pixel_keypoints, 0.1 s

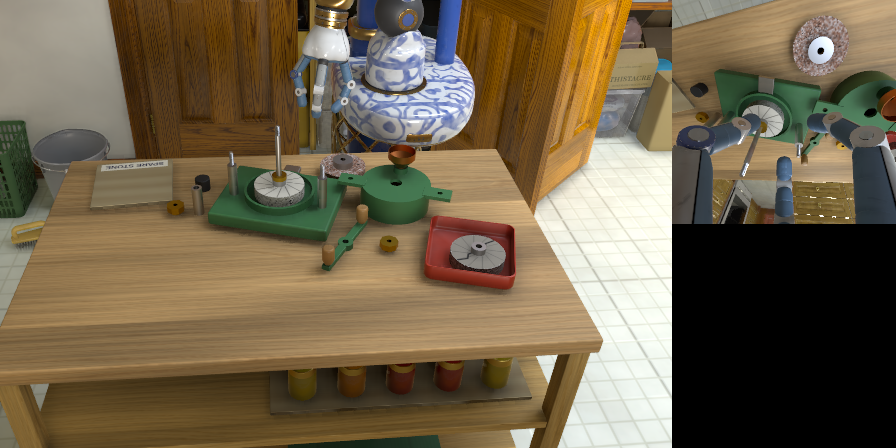R -33 -226 1286, -15 90 42, 82 35 -45, 56, tips 0 -36 147, 31 18 146, -31 18 147. Base. Camera 761, 2 -81 -59

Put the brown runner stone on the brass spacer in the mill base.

R504252534489332546508350536t500500500i500500500m500500500 B500500500
